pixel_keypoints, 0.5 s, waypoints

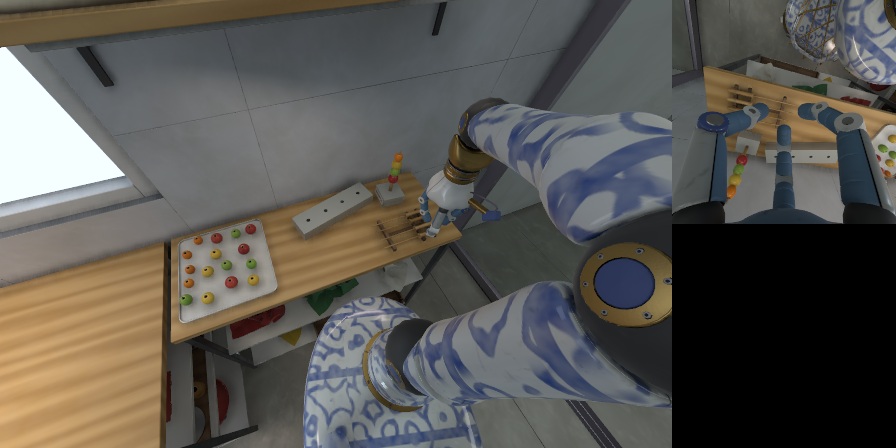R 230 -6 582, 0 58 81, -99 8 -6, 30, tips 0 -28 147, 23 14 147, -12 7 147. Base. Camera 698, 0 -58 -81

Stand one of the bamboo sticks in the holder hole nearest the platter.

R591485813582514777566510781i500500500m500500500 B500500500
